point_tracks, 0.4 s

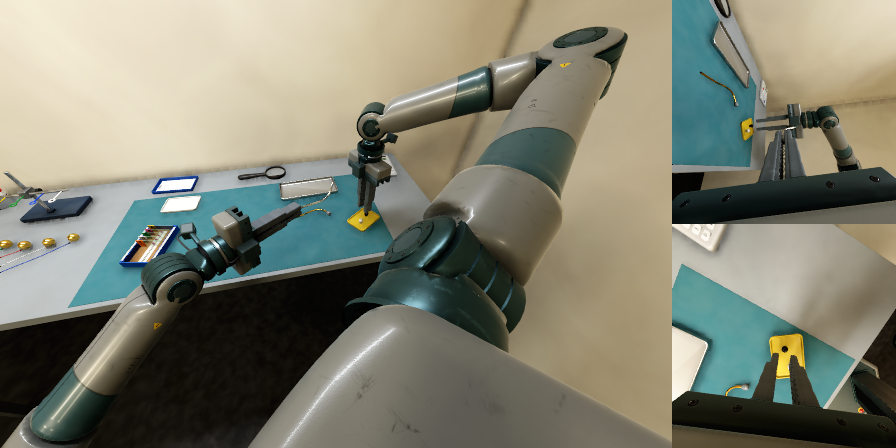R 90 -59 727, 0 70 71, 54 60 -60, 20. L -95 -31 528, 65 -47 59, 4 -76 -65, 4. Camera 530, 0 -70 -71
0: (367.1, 171.5, 0.642)
1: (359.7, 200.9, 0.739)
2: (367.5, 207.9, 0.716)
10: (247.2, 235.7, 0.457)
11: (292.9, 205.0, 0.520)
12: (293.7, 213.4, 0.535)

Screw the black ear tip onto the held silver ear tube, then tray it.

0: (368.4, 172.8, 0.647)
1: (360.7, 201.7, 0.745)
2: (368.4, 208.8, 0.721)
10: (246.9, 235.9, 0.456)
11: (292.8, 205.9, 0.521)
12: (293.4, 212.9, 0.534)
